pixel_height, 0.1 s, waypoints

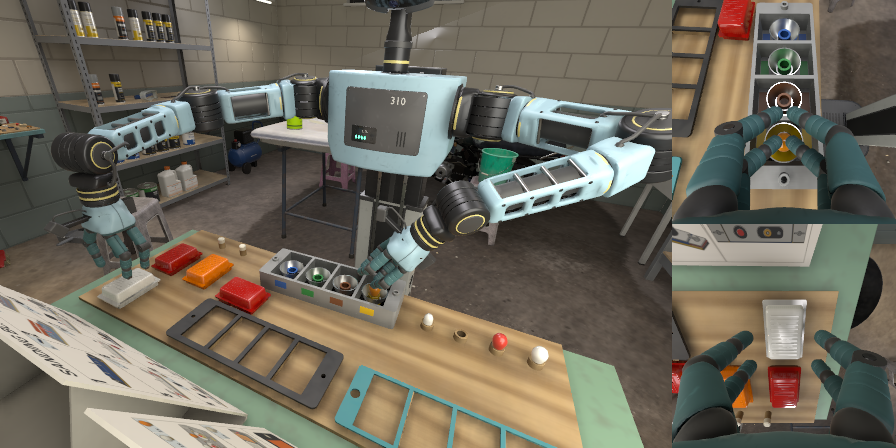R -416 379 525, 0 100 0, -91 0 42, 63, tips 19 -40 131, 19 40 131, -19 40 131, -19 -40 131. L 85 380 512, -57 79 23, 39 0 92, 3, tips 19 10 131, 19 -9 131, -19 -9 131, -19 10 131. Base. Camera 464, 2 47 89, 100 -4 0

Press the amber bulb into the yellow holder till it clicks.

R121261084500500500501t500500500i500500500m500500500r500500500 L370277075501499500501t500501500i500499500m500499500r500500500 B500501500
